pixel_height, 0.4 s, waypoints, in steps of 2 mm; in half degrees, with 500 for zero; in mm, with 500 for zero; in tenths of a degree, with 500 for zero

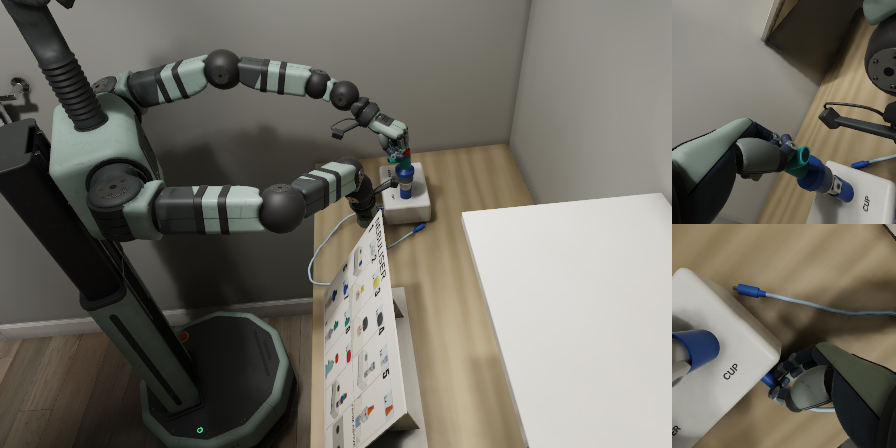R -6 919 964, 12 50 86, 0 86 -50, 7, tips 10 30 104, 19 50 105, 4 48 105, -8 36 47. L 69 756 970, 27 95 -14, -83 30 46, 0, tips 29 -55 86, 17 -35 53, 5 -34 54, -8 -32 50. Base. Camera 1755, -8 70 71, 99 12 0

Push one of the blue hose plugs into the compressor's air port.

R377207421501501498493t506522491i499488495m500489495r500499500 L399163490500500504500t500500500i500500500m499500500r500500500 B500500500
